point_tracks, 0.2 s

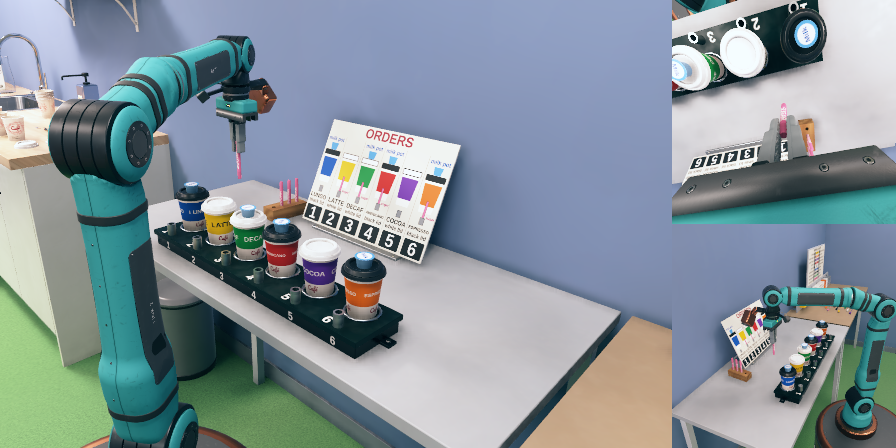R -246 -194 1333, -2 93 38, -72 -28 64, 9. Base. Camera 572, 2 -93 -37
0: (235.0, 97.8, 1.288)
1: (240.9, 147.3, 1.324)
2: (233.9, 145.1, 1.342)
base: (0.000, 0.000, 0.000)

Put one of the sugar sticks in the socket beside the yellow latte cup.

0: (215.2, 97.4, 1.219)
1: (221.6, 149.5, 1.255)
2: (215.0, 147.4, 1.273)
